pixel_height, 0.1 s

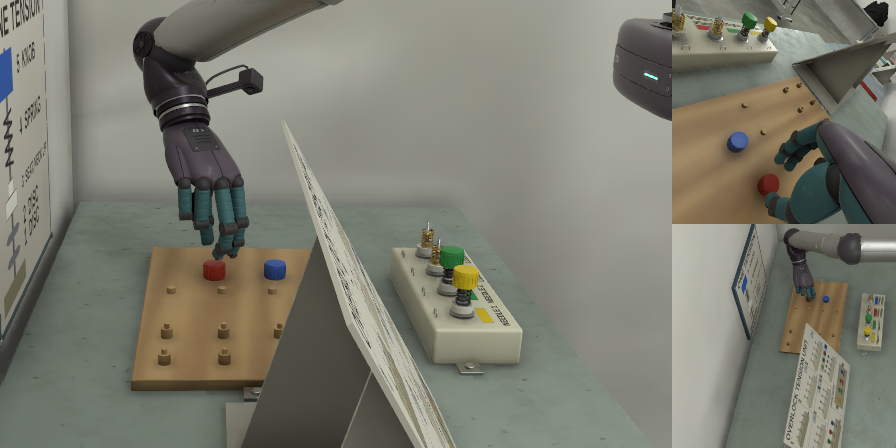R -119 377 1095, 1 100 0, 52 -1 -85, 33, tips 15 23 124, 24 71 126, 6 71 126, -10 40 66, -21 39 60. Base. Camera 423, 2 30 95, 100 -5 0

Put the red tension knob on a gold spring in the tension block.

R215241044500500501501t499499501i500499500m500500500r500500500l500500500 B500500500
